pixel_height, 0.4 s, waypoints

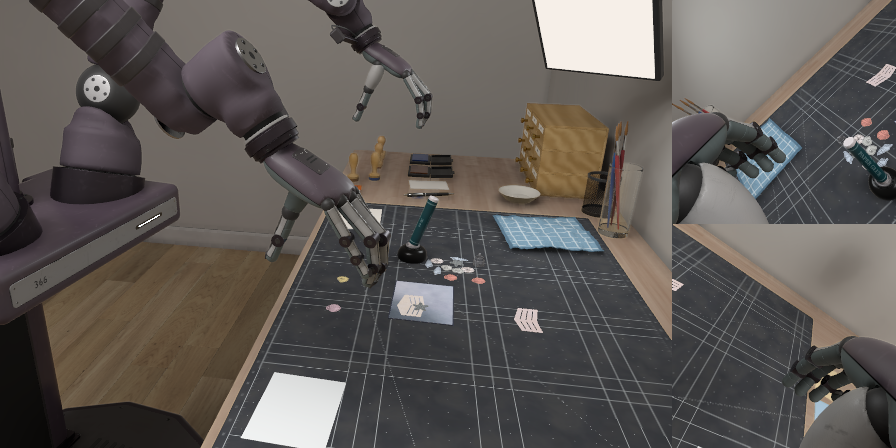R -13 311 653, 0 100 0, 95 0 -32, 114, tips 15 -24 137, 21 109 141, 4 109 141, -13 110 136, -28 111 118. L 111 242 1198, 0 100 0, -95 0 32, 114, tips 15 24 137, 21 -109 141, 4 -109 141, -13 -110 136, -28 -111 118. Camera 509, 1 37 93, 100 -2 0

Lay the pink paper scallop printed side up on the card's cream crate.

R321261198 L387118267500500500493t516489503i501489497m500514501r498514502l498503502
